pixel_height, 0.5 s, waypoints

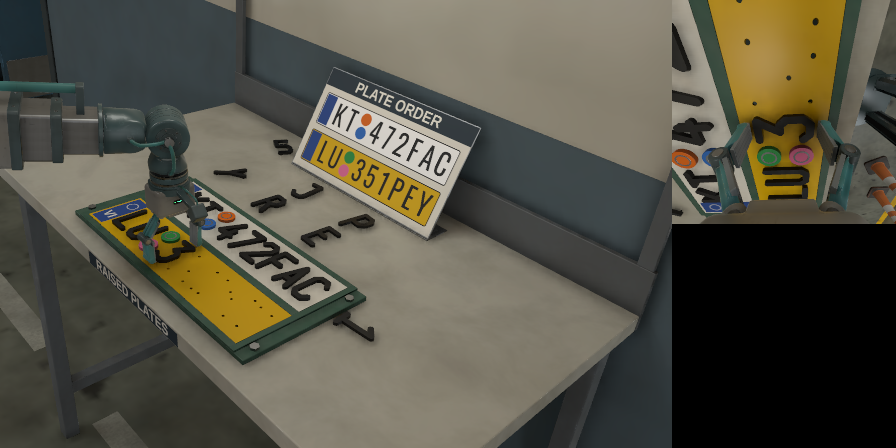R -240 695 1047, 0 100 0, -74 0 -68, 81. Camera 710, 4 51 86, 100 -7 0

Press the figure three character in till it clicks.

R172243024500500500479
